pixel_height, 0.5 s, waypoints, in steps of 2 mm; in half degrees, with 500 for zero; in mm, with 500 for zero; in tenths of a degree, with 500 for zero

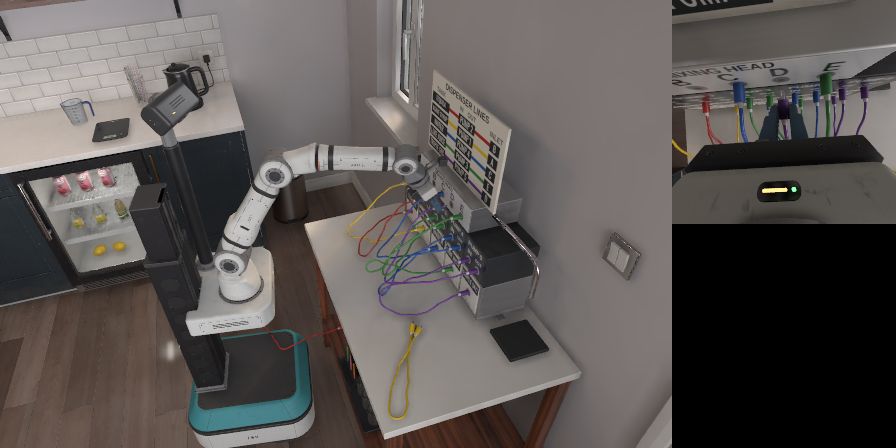R 265 908 1200, 49 86 14, 27 1 -96, 15. Base. Camera 1997, -4 63 78, 100 6 0

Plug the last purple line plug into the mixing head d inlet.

R437205544500500500485 B500500500
